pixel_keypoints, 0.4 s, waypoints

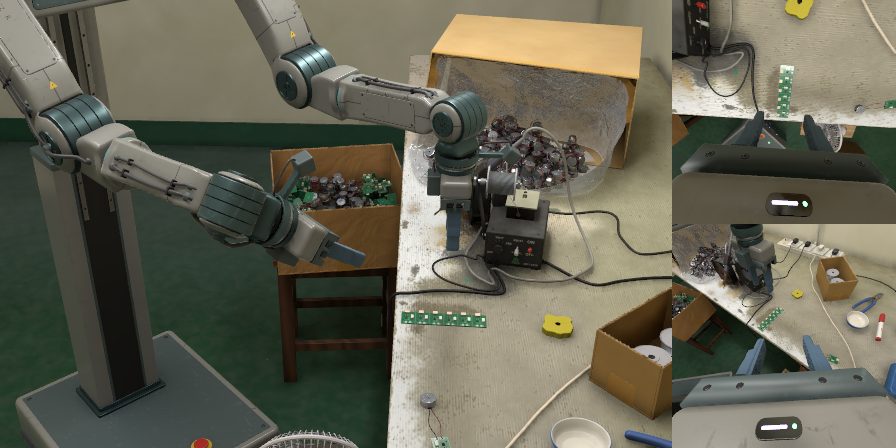R 9 35 1210, 66 28 69, 58 39 -71, 53. L 195 16 1439, 2 87 49, -11 49 -86, 56. Camera 1654, -2 -87 -49

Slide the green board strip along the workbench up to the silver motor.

R450601546 L615502538612610537611574535
